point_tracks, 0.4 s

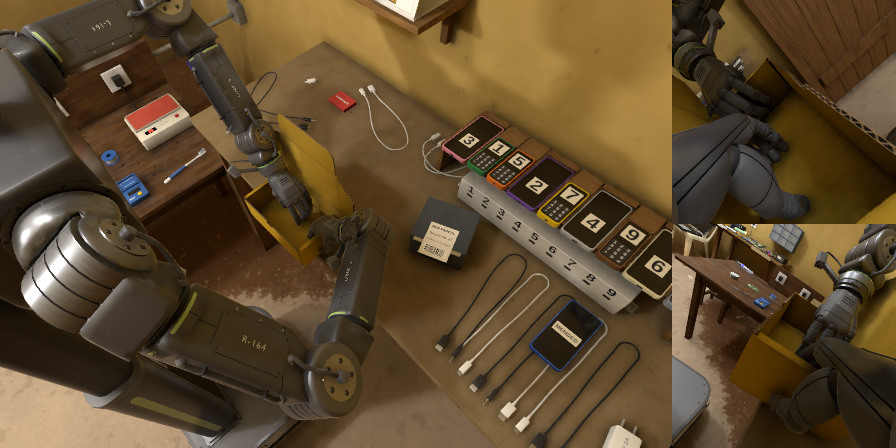R -35 53 919, -15 56 82, -66 -67 34, 3, tips 15 34 100, 20 49 104, 3 50 104, -10 51 101, -23 52 91. L -108 -29 987, 9 53 84, -64 -61 46, 49, tips 12 -10 105, 18 -73 105, 3 -69 105, -11 -69 102, -23 -71 92. Base. Camera 1668, -9 -54 -84
0: (326.3, 216.2, 0.821)
1: (322.8, 250.1, 0.915)
2: (316.2, 243.0, 0.923)
3: (0.015, 0.034, 0.100)
4: (0.020, 0.049, 0.104)
5: (0.003, 0.050, 0.104)
6: (-0.010, 0.051, 0.101)
7: (-0.023, 0.052, 0.091)
10: (280.3, 180.5, 0.886)
11: (282.2, 202.8, 1.003)
12: (299.0, 219.8, 0.971)
13: (0.012, -0.010, 0.105)
14: (0.018, -0.073, 0.105)
15: (0.003, -0.069, 0.105)
16: (-0.011, -0.069, 0.102)
17: (-0.023, -0.071, 0.092)
base: (0.000, 0.000, 0.000)

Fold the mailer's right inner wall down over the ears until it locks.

0: (325.7, 217.9, 0.829)
1: (322.4, 251.5, 0.923)
2: (316.7, 245.3, 0.930)
3: (0.015, 0.040, 0.098)
4: (0.019, 0.045, 0.103)
5: (0.003, 0.049, 0.104)
6: (-0.010, 0.050, 0.101)
7: (-0.023, 0.050, 0.091)
10: (280.7, 183.3, 0.897)
11: (286.3, 209.4, 1.006)
12: (295.0, 218.1, 0.989)
13: (0.014, -0.036, 0.099)
14: (0.017, -0.058, 0.104)
15: (0.004, -0.062, 0.104)
16: (-0.011, -0.068, 0.102)
17: (-0.023, -0.070, 0.092)
